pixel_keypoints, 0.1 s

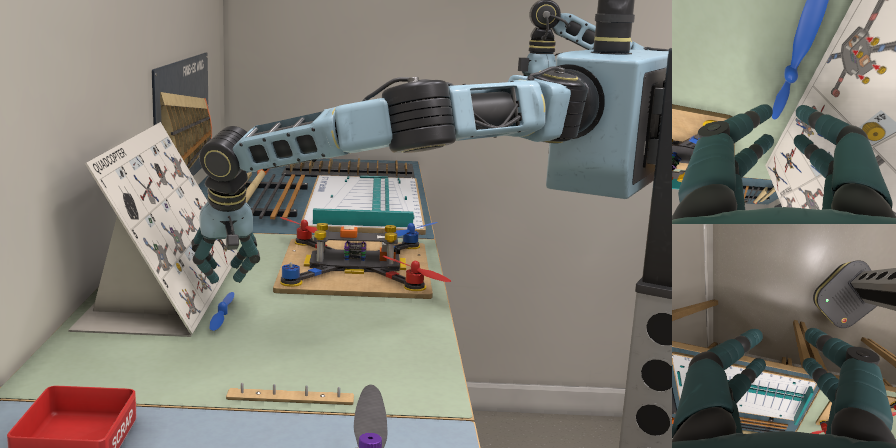R 472 -267 2038, -2 97 26, 21 26 -94, 42, tips 19 -29 131, 19 29 131, -19 29 131, -19 -29 131. L -184 74 1434, -9 82 57, -97 4 -22, 23, tips 18 19 131, 19 -19 131, -19 -19 131, -19 19 131. Base. Camera 509, 2 -97 -26

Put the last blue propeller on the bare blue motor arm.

R702253500t500499501i500500500m500500500r500500500 L386488490370578490399576490t500500500i500500500m500500500r500499500 B500500500
